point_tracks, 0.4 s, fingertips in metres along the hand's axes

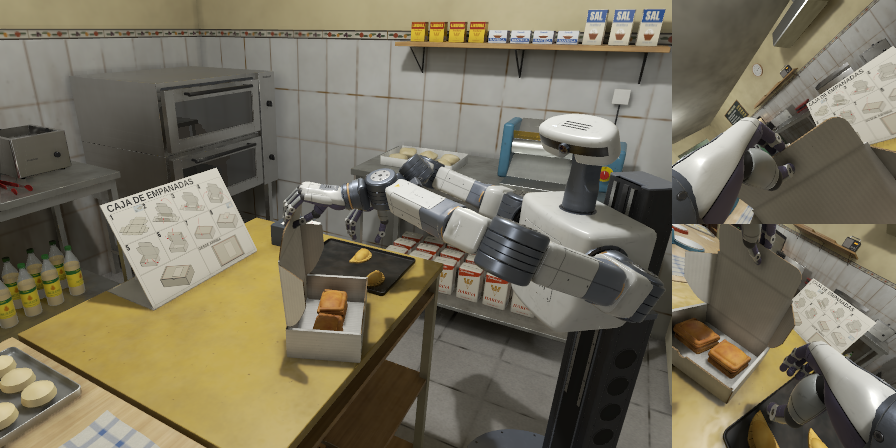R 81 34 1296, -17 97 20, -98 -15 -10, 50, tips 15 14 124, 21 79 125, 4 79 125, -13 80 122, -27 82 109. L -99 -9 1093, -63 69 35, 77 62 16, 1, tips 15 -36 124, 21 -52 125, 5 -52 125, -13 -53 123, -28 -59 110. Base. Camera 1568, 1 -93 -38
0: (372.8, 192.2, 1.273)
1: (377.3, 237.4, 1.300)
2: (352.1, 233.6, 1.293)
3 thumb: (0.015, 0.014, 0.124)
4 index: (0.021, 0.079, 0.125)
5 middle: (0.004, 0.079, 0.125)
6 ring: (-0.013, 0.080, 0.122)
7 little: (-0.027, 0.082, 0.109)
10: (324.3, 181.1, 1.051)
11: (295.3, 221.9, 1.094)
12: (288.2, 216.3, 1.091)
13 thumb: (0.015, -0.036, 0.124)
14 index: (0.021, -0.052, 0.125)
15 middle: (0.005, -0.052, 0.125)
16 ring: (-0.013, -0.053, 0.123)
17 little: (-0.028, -0.059, 0.110)
base: (0.000, 0.000, 0.000)

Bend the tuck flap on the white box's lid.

0: (372.1, 192.5, 1.273)
1: (376.7, 237.7, 1.300)
2: (351.5, 233.9, 1.293)
5 middle: (0.003, 0.079, 0.125)
7 little: (-0.028, 0.082, 0.109)
10: (328.5, 207.5, 1.072)
11: (288.1, 236.1, 1.109)
12: (283.1, 229.3, 1.104)
13 thumb: (0.016, -0.049, 0.120)
14 index: (0.021, -0.046, 0.122)
15 middle: (0.005, -0.050, 0.124)
16 ring: (-0.013, -0.049, 0.122)
17 little: (-0.028, -0.054, 0.109)
